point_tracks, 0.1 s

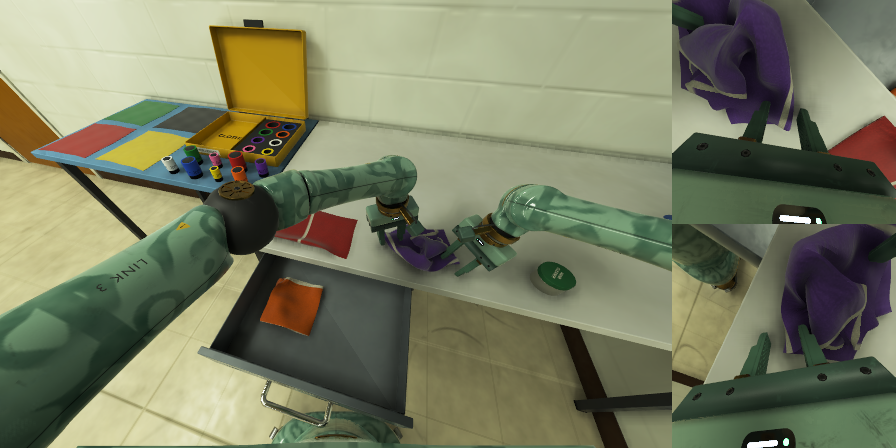R 290 96 552, -26 61 75, -46 -76 46, 40. L 146 37 597, 17 63 76, -97 25 1, 39. Base. Head 0 49. Camera 1300, 0 -66 -75
0: (490.4, 234.2, 0.462)
1: (461.4, 272.5, 0.539)
2: (444.3, 252.0, 0.566)
10: (390.8, 205.9, 0.505)
11: (379.1, 239.5, 0.597)
12: (400.6, 234.1, 0.596)
base: (0.000, 0.000, 0.000)
head: (0.000, 0.849)

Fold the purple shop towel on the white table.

0: (489.9, 234.8, 0.464)
1: (461.1, 273.2, 0.540)
2: (444.0, 252.7, 0.568)
10: (390.6, 208.2, 0.510)
11: (378.9, 241.1, 0.602)
12: (400.2, 235.8, 0.601)
head: (-0.002, 0.849)
